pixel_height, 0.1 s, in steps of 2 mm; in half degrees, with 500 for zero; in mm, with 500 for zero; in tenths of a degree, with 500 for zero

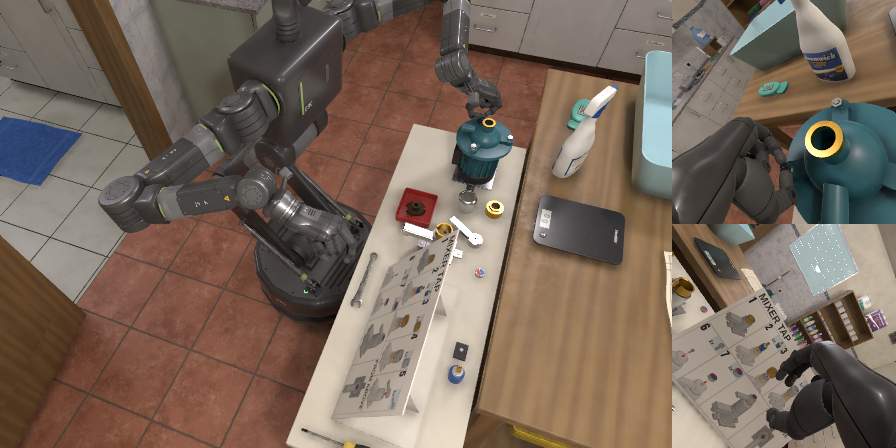R -39 904 544, 25 88 -39, 94 -32 -11, 35, tips 15 22 125, 24 72 126, 6 72 125, -10 40 66, -21 39 60. L 380 1015 1067, 5 100 2, -97 5 -24, 2, tips 18 -34 106, 18 -58 108, 7 -44 64, -10 -42 58, -22 -41 52. Base. Camera 1976, -3 82 57, 100 4 0

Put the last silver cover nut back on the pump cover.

R335255536500500500501t500500500i500500500m500499500r500500500l500500500 L481117479500533500498t500499499i501504498m500500500r500500500l500500501
